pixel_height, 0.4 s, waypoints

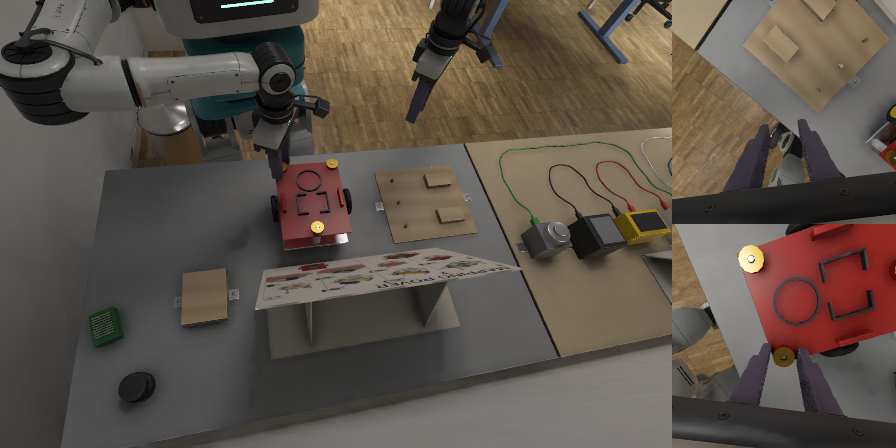R -65 623 471, 0 100 1, -27 1 -96, 36. L 247 553 607, 0 100 0, -50 0 -87, 38. Base. Camera 736, 9 88 46, 99 -10 0

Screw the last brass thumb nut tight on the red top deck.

R280166113500467500464 L415110183 B500500500
